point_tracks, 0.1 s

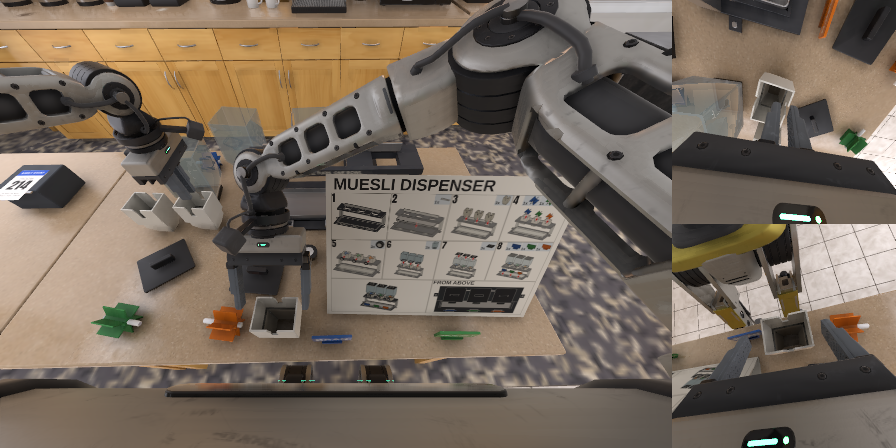R -105 127 373, 0 97 25, -100 0 0, 98. L -330 -72 494, 1 58 81, 2 81 -58, 12. Base. Head 0 54. Camera 1291, 0 -58 -81
0: (266.5, 230.2, 0.343)
1: (307.3, 299.4, 0.373)
2: (236.6, 299.2, 0.374)
10: (148.2, 142.6, 0.396)
11: (182.8, 195.5, 0.485)
12: (188.0, 185.1, 0.503)
base: (0.000, 0.000, 0.000)
head: (0.000, 0.950)

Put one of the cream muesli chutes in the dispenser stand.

0: (269.2, 242.4, 0.357)
1: (308.3, 308.2, 0.387)
2: (240.2, 307.9, 0.388)
10: (148.3, 142.6, 0.396)
11: (182.8, 195.5, 0.485)
12: (188.1, 185.1, 0.503)
